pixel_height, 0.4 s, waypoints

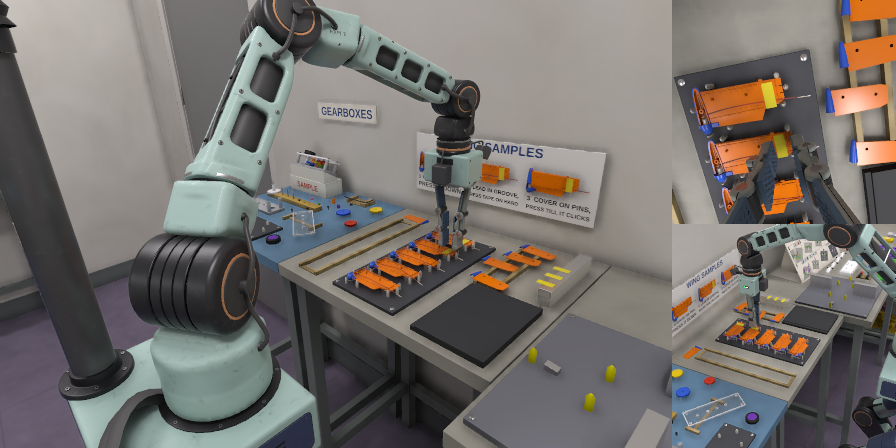R 212 377 803, 0 100 0, 71 0 -71, 19. Base. Camera 423, -3 38 92, 100 7 0

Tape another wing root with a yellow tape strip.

R480237057503445498499 B500500500
